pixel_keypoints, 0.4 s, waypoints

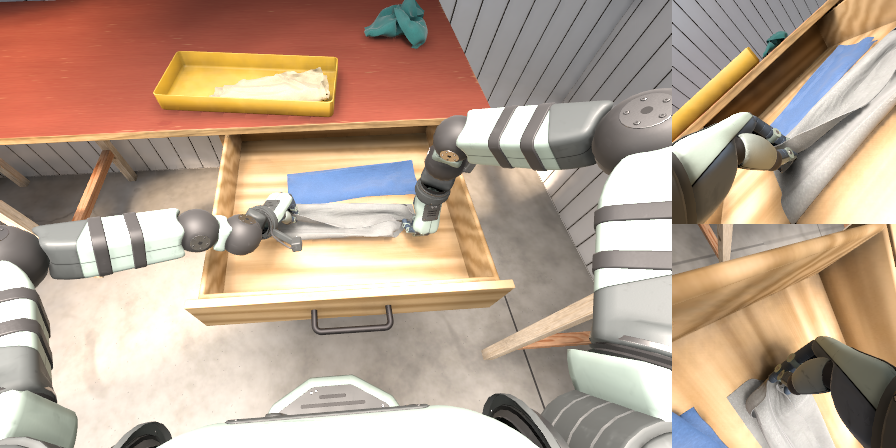R 179 -8 737, -21 5 98, 12 99 -2, 0, tips 11 45 101, 17 34 102, 3 45 106, -11 38 102. L -96 -14 740, 25 33 91, -12 94 -31, 0, tips 13 -37 104, 18 -42 105, 3 -39 106, -11 -38 102. Base. Head -4 58. Camera 1370, 0 -53 -85

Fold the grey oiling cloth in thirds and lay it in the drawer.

R605491499576490499577503499t507527479i497483489m501485492r500501500 L437462496457498498458485498t507462473i496524486m501514491r500500500 B500500500
